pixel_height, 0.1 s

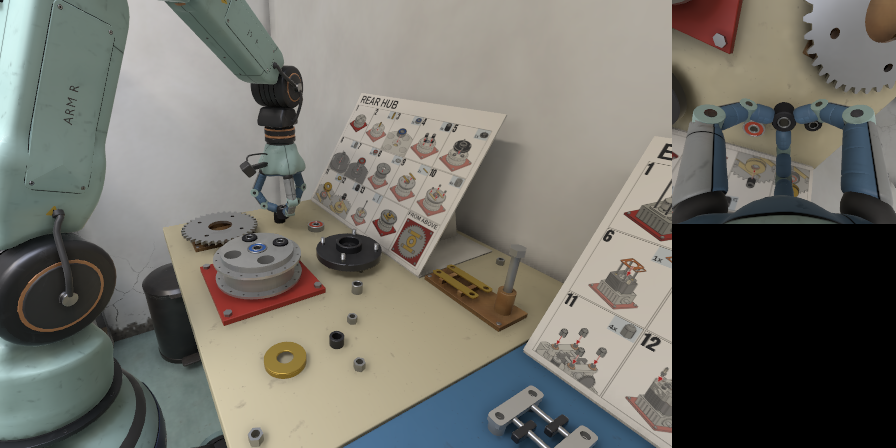R -108 300 701, 0 100 0, -42 0 91, 20, tips 0 -20 132, 17 10 132, -13 7 131. Base. Camera 345, 0 42 91, 100 -1 0

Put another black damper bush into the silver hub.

R275207072500500500485t500506497i491494495m507497496 B500500500
